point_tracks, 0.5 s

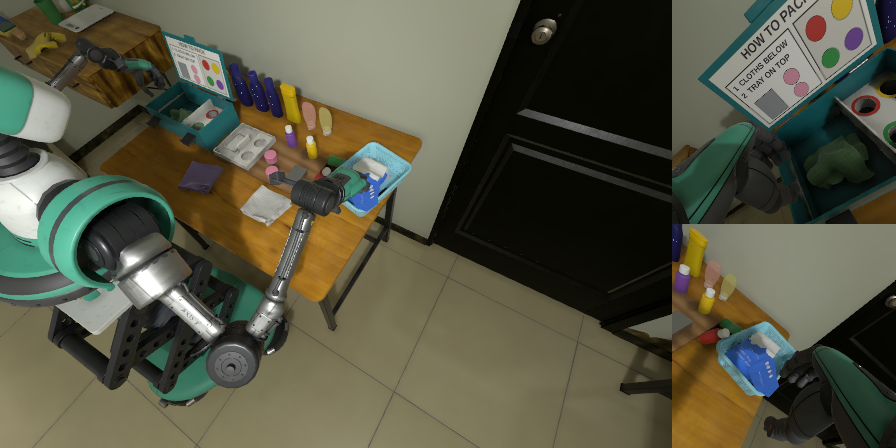R 21 -64 768, 14 39 91, 46 -84 29, 55, tips 15 11 124, 21 82 125, 4 82 125, -12 82 122, -27 85 109. L -666 -497 1143, 6 51 86, -54 74 -41, 31, tips 15 -24 125, 21 -70 126, 4 -69 125, -12 -70 121, -27 -73 109. Base. Camera 1528, -7 -51 -86
0: (337.0, 170.7, 0.658)
1: (336.5, 209.6, 0.757)
2: (350.2, 184.8, 0.778)
3: (0.015, 0.011, 0.124)
4: (0.021, 0.082, 0.125)
5: (0.004, 0.082, 0.125)
6: (-0.012, 0.082, 0.122)
7: (-0.027, 0.085, 0.109)
10: (134.9, 56.9, 1.040)
11: (149.4, 92.5, 1.132)
12: (160.1, 84.7, 1.153)
13: (0.015, -0.024, 0.125)
14: (0.021, -0.070, 0.126)
15: (0.004, -0.069, 0.125)
16: (-0.012, -0.070, 0.121)
17: (-0.027, -0.073, 0.109)
base: (0.000, 0.000, 0.000)

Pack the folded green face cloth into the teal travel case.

0: (337.0, 170.7, 0.658)
1: (336.5, 209.6, 0.757)
2: (350.2, 184.8, 0.779)
4: (0.021, 0.081, 0.125)
7: (-0.027, 0.084, 0.109)
10: (151.1, 64.1, 1.045)
11: (162.3, 100.3, 1.134)
12: (176.4, 89.7, 1.162)
13: (0.015, -0.015, 0.125)
14: (0.021, -0.078, 0.126)
15: (0.004, -0.079, 0.125)
16: (-0.012, -0.079, 0.121)
17: (-0.027, -0.082, 0.109)
